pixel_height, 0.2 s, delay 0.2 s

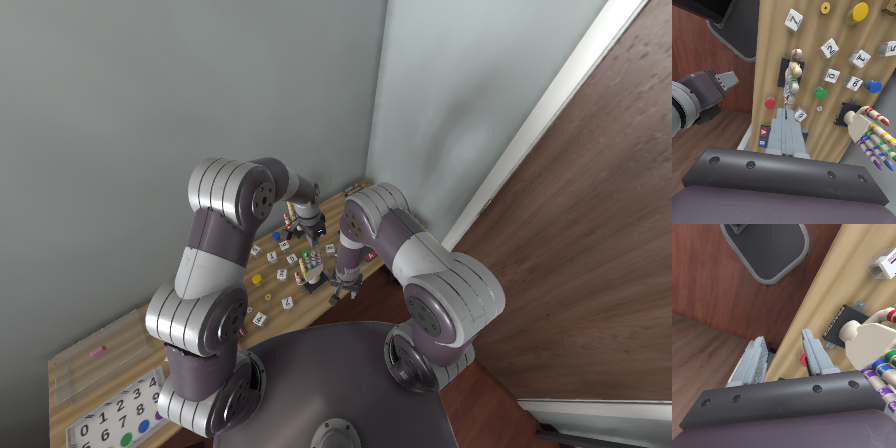R 34 778 297, 0 100 0, -96 0 28, 49. L -75 629 409, 2 100 -3, -63 4 78, 1. Base. Camera 940, 0 79 61, 100 0 0

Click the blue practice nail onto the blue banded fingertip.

R344290162 L313245289500500500499 B500500500
